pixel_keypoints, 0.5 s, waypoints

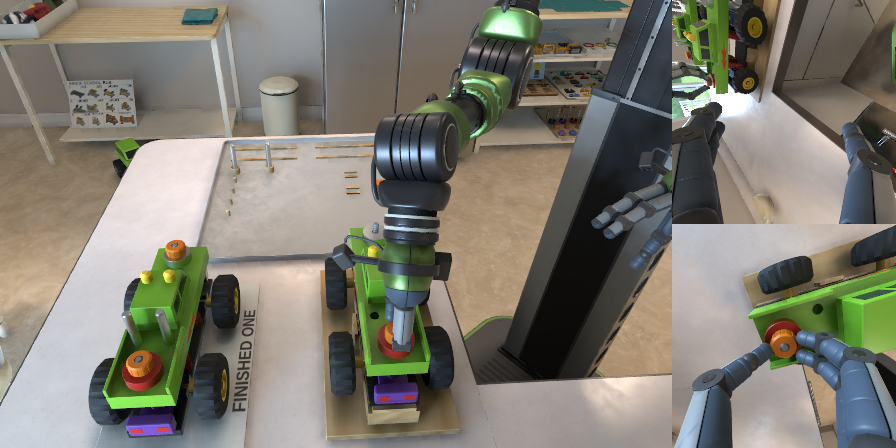R 81 132 606, 1 75 66, 12 -66 74, 25, tips 0 -21 143, 12 22 145, -12 20 146. L 429 29 707, -65 70 28, 68 39 62, 126, tips 0 75 145, 12 -74 147, -12 -74 147. Base. Camera 1567, 0 -78 -63

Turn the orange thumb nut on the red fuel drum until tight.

R573553501574668507553637492t500505499i500494499m500495499 L852440500 B500500500
